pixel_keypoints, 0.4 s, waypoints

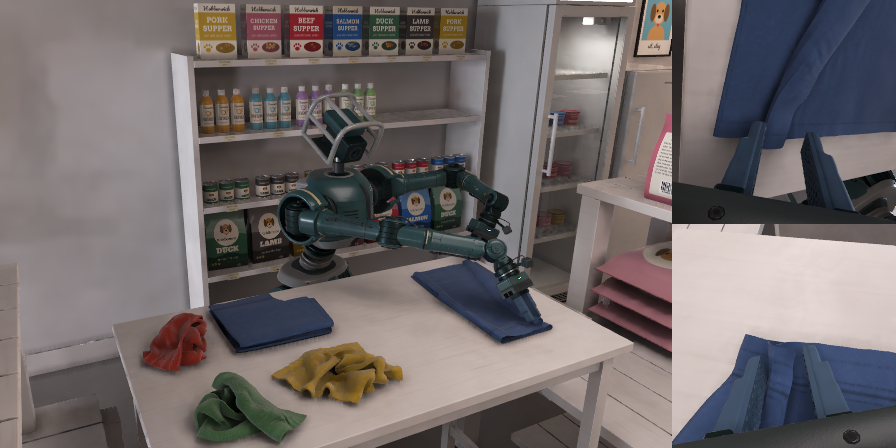R 551 256 1679, 44 86 -26, -68 14 -72, 32. L 472 110 2092, -42 90 9, -79 -31 -54, 31. Base. Camera 1723, 1 -95 -33

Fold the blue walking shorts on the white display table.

R673572507702620512693630506 L654492506635536504647542509 B500500500
